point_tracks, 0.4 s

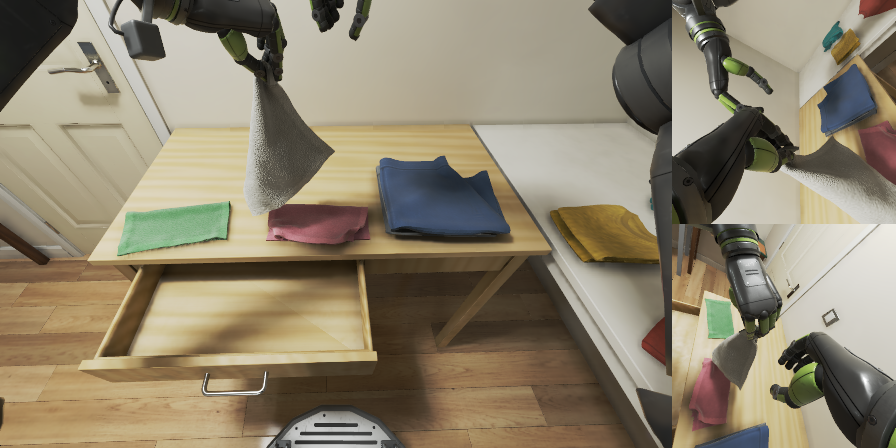R 5 -288 398, -5 57 82, -86 -44 25, 33, tips 15 23 125, 21 71 125, 4 71 125, -13 71 122, -28 72 110. L -100 -233 424, 13 22 97, -92 39 3, 0, tips 15 -40 125, 21 -53 126, 2 -49 126, -12 -47 122, -28 -49 110. Base. Head 0 49. Camera 1345, 0 -66 -75
0: (345.5, -105.6, 0.300)
1: (354.9, 27.9, 0.392)
2: (323.2, 18.4, 0.405)
3: (0.015, 0.023, 0.125)
4: (0.021, 0.071, 0.125)
5: (0.004, 0.071, 0.125)
6: (-0.013, 0.071, 0.122)
7: (-0.028, 0.072, 0.110)
10: (231.3, -9.9, 0.307)
11: (263.7, 73.6, 0.424)
12: (275.6, 68.3, 0.423)
13: (0.015, -0.040, 0.125)
14: (0.021, -0.053, 0.126)
15: (0.002, -0.049, 0.126)
16: (-0.012, -0.047, 0.122)
17: (-0.028, -0.049, 0.110)
base: (0.000, 0.000, 0.000)
head: (0.001, 0.852)

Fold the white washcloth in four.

0: (365.5, -98.4, 0.302)
1: (366.5, 33.5, 0.393)
2: (335.6, 22.1, 0.407)
7: (-0.028, 0.073, 0.110)
10: (218.4, -23.0, 0.312)
11: (260.7, 69.8, 0.423)
12: (271.4, 62.4, 0.423)
13: (0.020, -0.077, 0.104)
14: (0.019, -0.030, 0.115)
15: (0.006, -0.037, 0.119)
head: (0.000, 0.852)
